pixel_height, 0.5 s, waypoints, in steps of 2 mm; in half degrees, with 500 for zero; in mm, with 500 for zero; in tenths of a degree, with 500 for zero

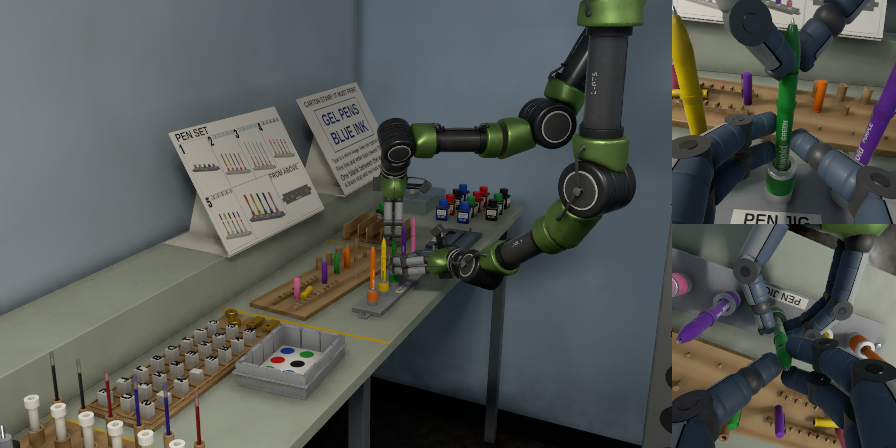R 126 557 1688, -1 100 -7, -3 -7 -100, 0, tips 0 -10 145, 12 10 147, -12 5 145. L 137 621 1686, -88 18 44, 45 0 89, 7, tips 0 12 146, 12 -12 147, -12 -12 146. Base. Camera 1545, 0 30 95, 100 0 0

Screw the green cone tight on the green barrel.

R395233494467638522500t500504499i500495498m500500500 L396260462500499500493t500496499i500504499m500503499 B500500500
